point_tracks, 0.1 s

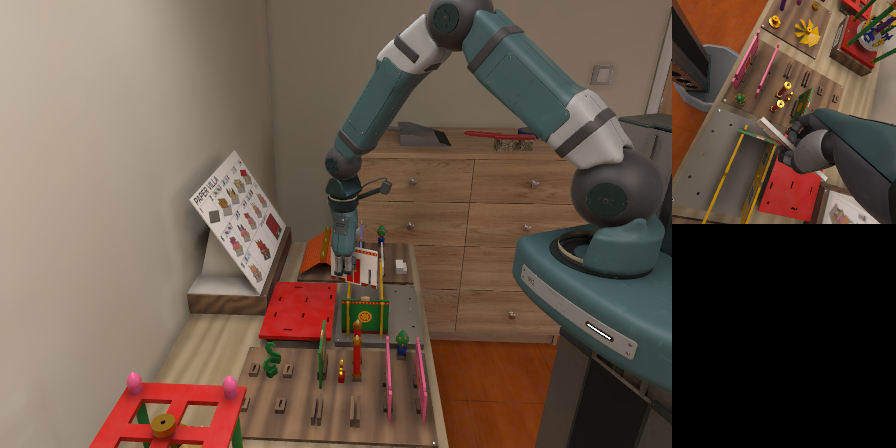R 44 74 1113, 25 49 83, -32 85 -41, 0, tips 18 58 116, 23 65 93, 5 68 98. Base. Camera 745, -1 -91 -42
0: (341.6, 230.2, 1.013)
1: (355.6, 251.7, 1.117)
2: (353.0, 259.5, 1.109)
3: (0.018, 0.058, 0.116)
4: (0.023, 0.065, 0.093)
5: (0.005, 0.068, 0.098)
base: (0.000, 0.000, 0.000)

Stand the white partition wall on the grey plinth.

0: (352.9, 223.4, 1.057)
1: (358.2, 243.5, 1.166)
2: (357.0, 251.1, 1.157)
3: (0.020, 0.068, 0.110)
4: (0.022, 0.064, 0.094)
5: (0.005, 0.066, 0.099)
